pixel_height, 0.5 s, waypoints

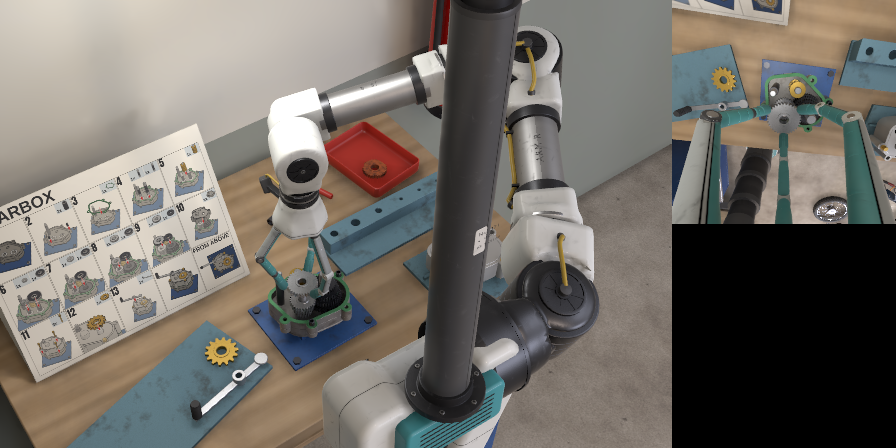R -47 1208 978, 0 100 0, 98 0 21, 46, tips 0 -29 199, 25 15 200, -26 15 199. Base. Camera 1342, 1 74 68, 100 -1 0

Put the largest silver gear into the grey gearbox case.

R301291105500500500485t500505499i492496498m508496498 B500500500
